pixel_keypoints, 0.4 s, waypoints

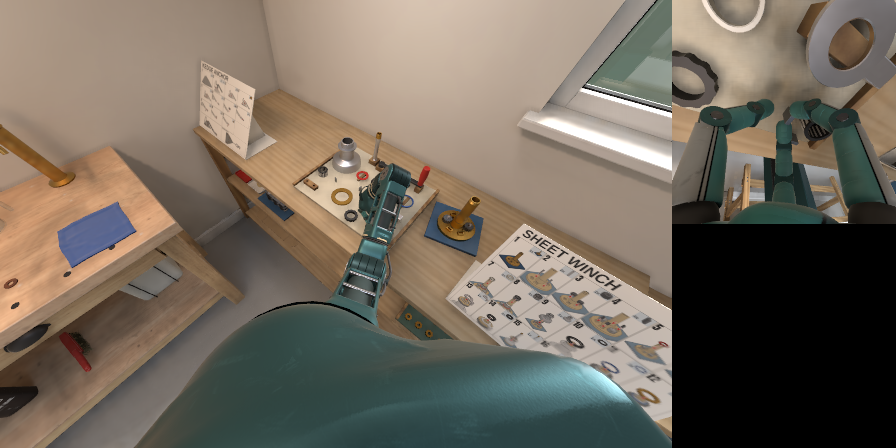R 136 1 802, 14 65 74, 73 44 -52, 18, tips 0 -21 152, 14 8 152, -13 7 152. Base. Camera 704, 0 -56 -83

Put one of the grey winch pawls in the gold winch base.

R528409425527454425533458432t500500500i495497498m504497498 B500500500
